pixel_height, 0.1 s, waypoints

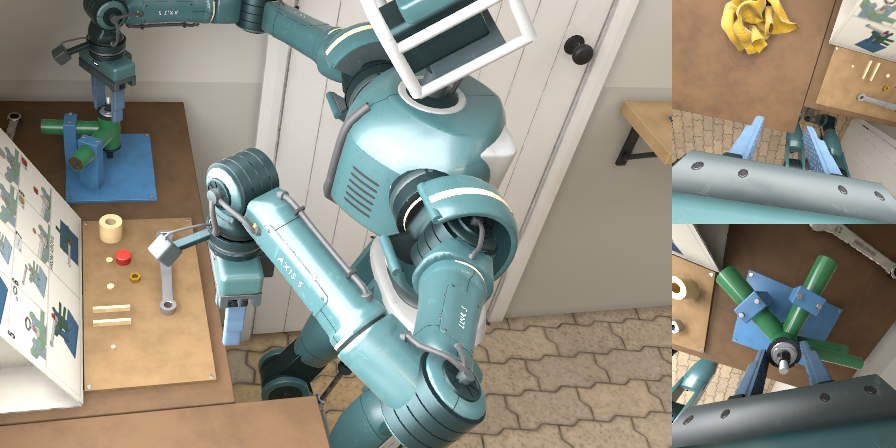R -297 906 1326, 0 100 0, -74 0 67, 44. L -15 746 685, 0 100 0, -24 0 97, 56. Base. Camera 1040, 10 64 76, 99 -16 0

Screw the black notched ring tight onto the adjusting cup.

R108108135501587499491 L228314293500501500500 B501501500
